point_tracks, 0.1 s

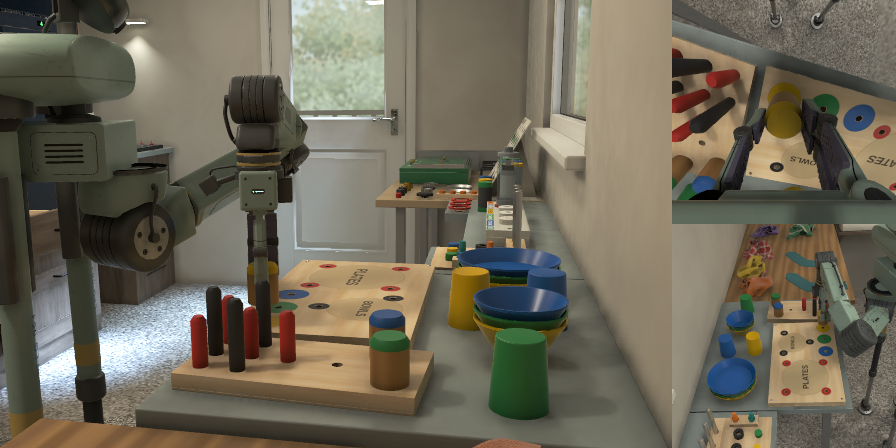R -108 66 1040, 1 98 18, -5 -18 98, 44. Base. Camera 351, -1 -98 -18
0: (258.8, 187.0, 1.018)
1: (260.3, 273.5, 1.008)
2: (262.6, 263.1, 1.071)
base: (0.000, 0.000, 0.000)

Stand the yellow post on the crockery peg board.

0: (259.1, 197.2, 1.021)
1: (260.8, 282.7, 1.015)
2: (262.8, 273.3, 1.069)
